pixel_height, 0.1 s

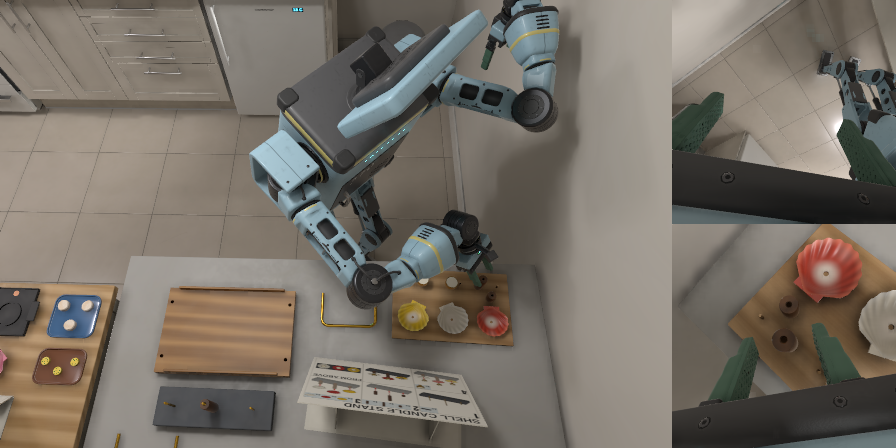R 397 1275 480, 44 82 -36, -63 0 -78, 53. L 455 1003 1062, -1 100 1, -73 0 -68, 110. Base. Camera 1378, -2 89 45, 100 2 0

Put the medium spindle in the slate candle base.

R482275097 L497054374 B500500500
